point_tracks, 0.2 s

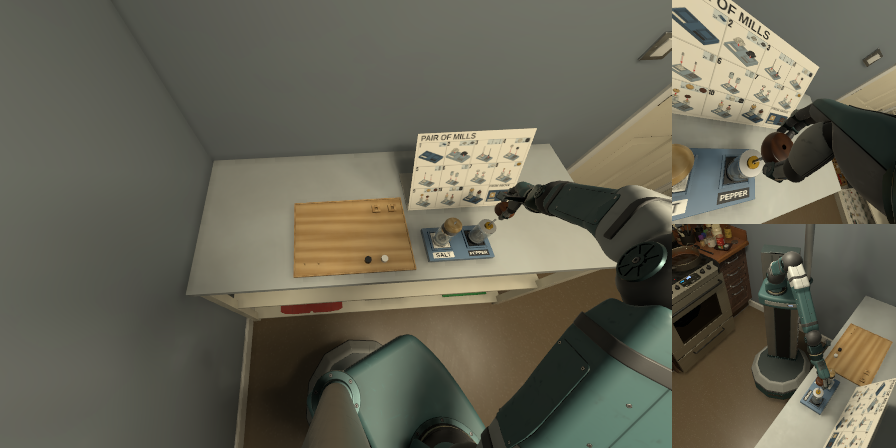R 510 -47 759, 0 47 88, 52 -75 41, 48, tips 15 14 124, 24 76 125, 7 78 125. Base. Head 62 62. Camera 885, 0 -47 -88
0: (532.1, 183.1, 0.653)
1: (501.7, 215.8, 0.745)
2: (507.3, 199.5, 0.773)
3: (0.015, 0.014, 0.124)
4: (0.024, 0.076, 0.125)
5: (0.007, 0.078, 0.125)
base: (0.000, 0.000, 0.000)
head: (1.083, 1.081)

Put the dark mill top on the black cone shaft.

0: (535.2, 183.1, 0.652)
1: (504.9, 214.1, 0.747)
2: (509.4, 201.3, 0.768)
3: (0.016, 0.028, 0.122)
4: (0.023, 0.069, 0.125)
5: (0.007, 0.070, 0.123)
